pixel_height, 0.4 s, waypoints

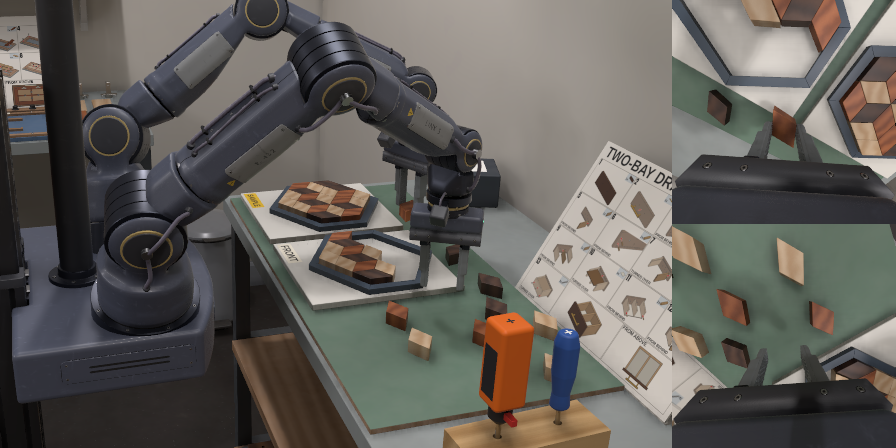R 188 632 1314, 0 100 1, -98 0 19, 46. L 158 618 1627, 0 100 0, -71 0 71, 33. Base. Camera 707, 1 38 92, 100 -3 0

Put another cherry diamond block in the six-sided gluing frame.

R486301075500499500500 L399219089499529500494 B500500500
